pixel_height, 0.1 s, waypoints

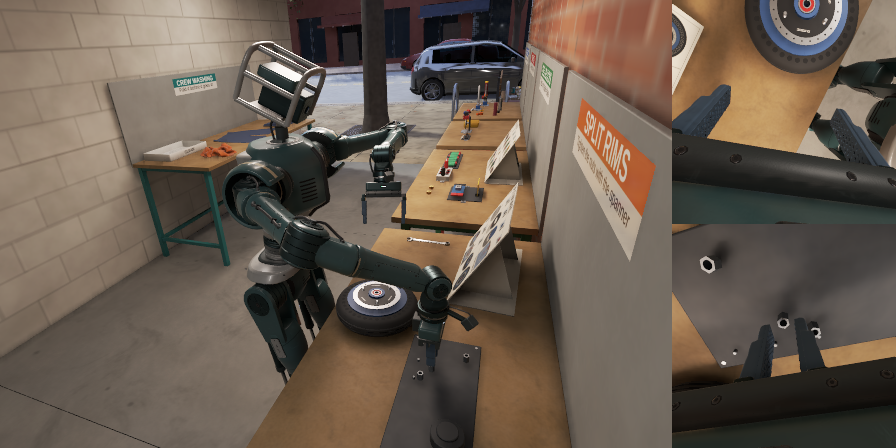R 179 697 726, 1 100 0, -37 0 -93, 24. L 115 521 1147, -6 92 -38, -99 0 15, 110. Base. Camera 749, -3 41 91, 100 8 0

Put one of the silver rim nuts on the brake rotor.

R430362028501501500500 L383219228 B500500500
